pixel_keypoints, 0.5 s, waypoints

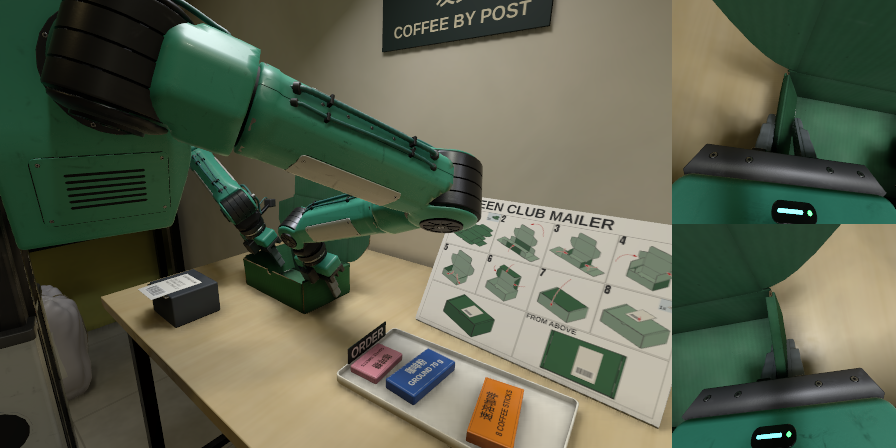R -7 165 922, 35 75 56, 72 17 -67, 9. L -171 106 1069, 37 72 59, 72 18 -67, 25. Base. Camera 436, -1 -96 -27

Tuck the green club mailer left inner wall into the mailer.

R478551499493598498499602504 L419510505443556510436552499 B500500500
